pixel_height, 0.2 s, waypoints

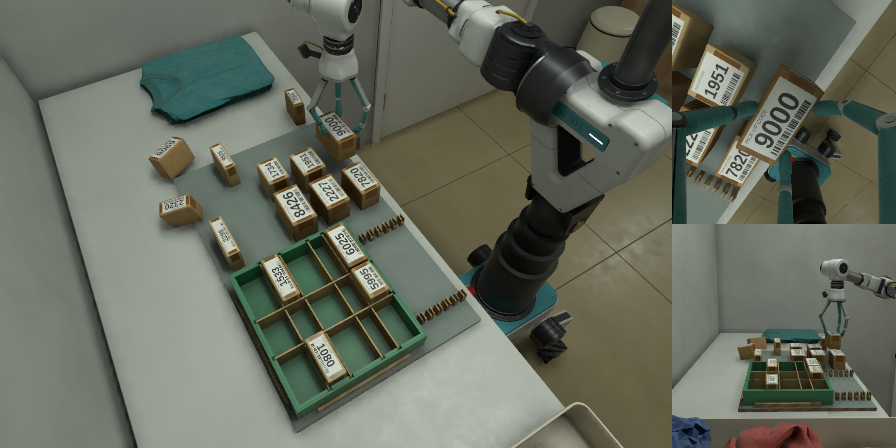R -2 738 803, -1 100 0, 84 1 54, 65, tips 0 -37 199, 33 22 200, -34 21 200. Base. Camera 875, -1 82 57, 100 1 0

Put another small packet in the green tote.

R338117157500500500485t500523495i487484497m513485497 B500500500
